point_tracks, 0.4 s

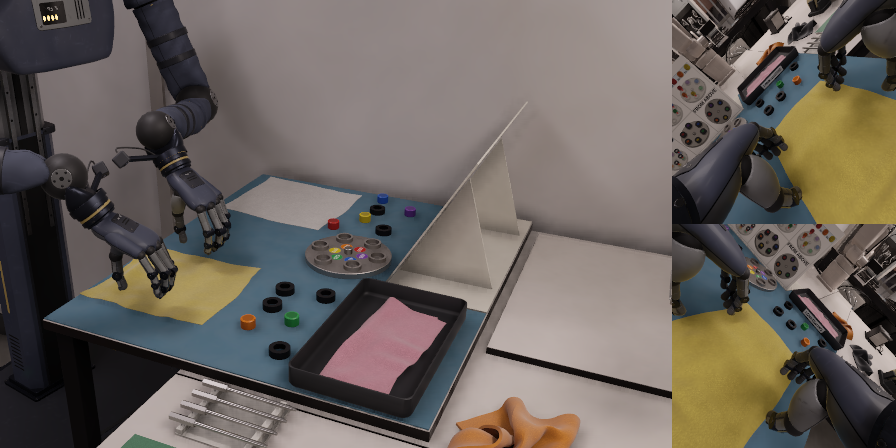R -325 101 1280, -1 91 41, 100 4 -7, 56, tips 15 11 124, 21 82 125, 4 82 125, -13 82 121, -27 85 109. L -263 33 1430, -1 91 41, -80 -25 54, 55, tips 15 -12 124, 21 -82 125, 4 -82 125, -12 -82 122, -28 -84 109. Base. Camera 670, 2 -91 -41
0: (135.4, 217.8, 1.230)
1: (120.7, 281.7, 1.282)
2: (164.5, 283.8, 1.277)
3: (0.015, 0.011, 0.124)
4: (0.021, 0.082, 0.125)
5: (0.004, 0.082, 0.125)
6: (-0.013, 0.082, 0.121)
7: (-0.027, 0.085, 0.109)
10: (191.0, 181.2, 1.381)
11: (181.6, 235.5, 1.450)
12: (209.7, 246.0, 1.410)
13: (0.015, -0.012, 0.124)
14: (0.021, -0.082, 0.125)
15: (0.004, -0.082, 0.125)
16: (-0.012, -0.082, 0.122)
17: (-0.028, -0.084, 0.109)
base: (0.000, 0.000, 0.000)

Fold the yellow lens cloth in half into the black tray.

0: (135.0, 226.9, 1.239)
1: (120.4, 290.0, 1.291)
2: (163.9, 292.1, 1.286)
4: (0.021, 0.081, 0.125)
10: (189.8, 190.2, 1.389)
11: (180.4, 243.7, 1.458)
12: (208.5, 254.4, 1.417)
14: (0.021, -0.081, 0.126)
